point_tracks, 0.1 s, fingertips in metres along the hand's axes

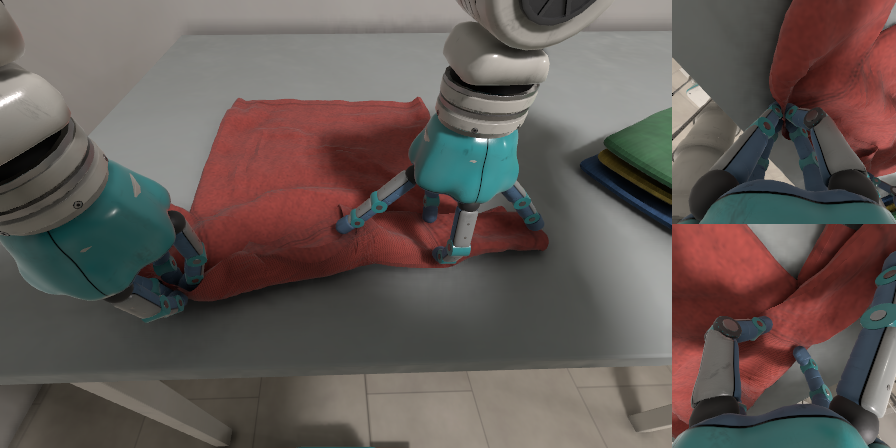R 103 8 314, 1 67 74, 1 74 -67, 35, tips 0 -25 123, 96 0 109, 0 24 123, -95 0 110. L -138 53 259, 4 56 83, -38 -76 53, 1, tips 0 6 124, 7 0 128, 0 -8 125, -8 0 125. Base. Head 0 48. Camera 254, 0 -67 -74
0: (472.5, 124.2, 0.225)
1: (429.2, 211.6, 0.333)
2: (441.3, 252.1, 0.296)
3 thumb: (0.000, -0.025, 0.123)
4 index: (0.096, 0.000, 0.109)
5 middle: (0.000, 0.024, 0.123)
6 ring: (-0.095, 0.000, 0.110)
10: (59.9, 196.1, 0.159)
11: (170.7, 274.6, 0.265)
12: (173.3, 296.2, 0.253)
13 thumb: (0.000, 0.006, 0.124)
14 index: (0.007, 0.000, 0.128)
15 middle: (0.000, -0.008, 0.125)
16 ring: (-0.008, 0.000, 0.125)
base: (0.000, 0.000, 0.000)
head: (-0.002, 0.838)

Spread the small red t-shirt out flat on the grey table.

0: (472.2, 126.6, 0.226)
1: (429.3, 213.4, 0.333)
2: (441.2, 253.2, 0.297)
3 thumb: (0.000, -0.023, 0.123)
4 index: (0.096, 0.000, 0.108)
5 middle: (0.000, 0.022, 0.123)
6 ring: (-0.097, 0.000, 0.108)
10: (60.1, 196.1, 0.159)
11: (170.7, 275.3, 0.264)
12: (173.1, 295.7, 0.254)
13 thumb: (0.000, -0.024, 0.099)
14 index: (-0.042, 0.000, 0.084)
15 middle: (0.000, 0.032, 0.086)
16 ring: (0.031, 0.000, 0.085)
head: (-0.002, 0.836)
